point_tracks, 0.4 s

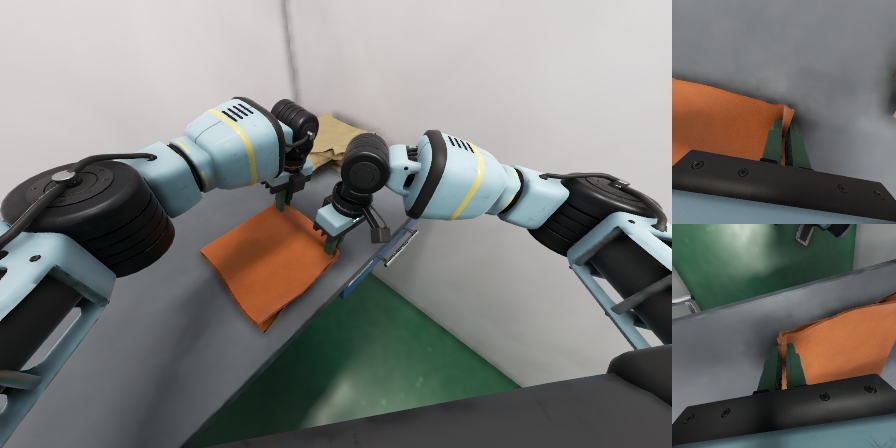R -9 49 482, -26 67 70, -66 40 -63, 8. L -135 -49 569, -27 66 70, 67 -39 63, 8. Base. Head -8 48. Camera 1236, 0 -67 -74
0: (347.5, 205.0, 0.398)
1: (335.2, 242.6, 0.490)
2: (326.6, 248.6, 0.473)
10: (287.7, 163.5, 0.485)
11: (286.3, 201.8, 0.577)
12: (277.4, 205.5, 0.560)
base: (0.000, 0.000, 0.000)
head: (-0.139, 0.838)

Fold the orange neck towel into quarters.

0: (329.9, 205.8, 0.355)
1: (325.2, 242.7, 0.454)
2: (316.5, 249.6, 0.441)
10: (267.0, 159.8, 0.442)
11: (274.1, 199.1, 0.541)
12: (265.3, 203.6, 0.528)
